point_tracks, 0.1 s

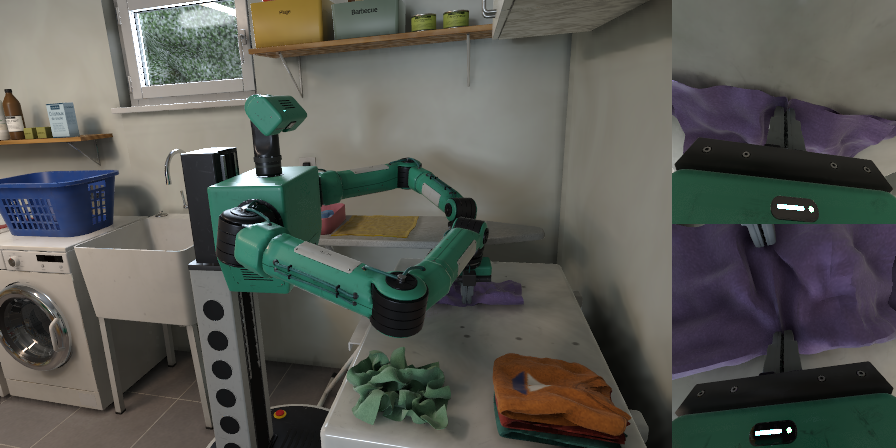R 350 199 1230, 12 85 52, 98 -2 -18, 2. L 369 166 1347, 2 100 1, 98 -2 -17, 2. Base. Camera 551, -6 -96 -26
0: (467.1, 261.1, 1.168)
1: (461.5, 297.2, 1.232)
2: (469.9, 297.2, 1.228)
10: (460.3, 238.8, 1.345)
11: (464.8, 279.7, 1.345)
12: (457.1, 279.6, 1.349)
base: (0.000, 0.000, 0.000)

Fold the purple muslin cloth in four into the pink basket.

0: (467.1, 262.2, 1.169)
1: (461.4, 298.2, 1.233)
2: (469.9, 298.3, 1.229)
10: (460.2, 240.1, 1.346)
11: (464.7, 280.9, 1.346)
12: (457.2, 280.9, 1.350)
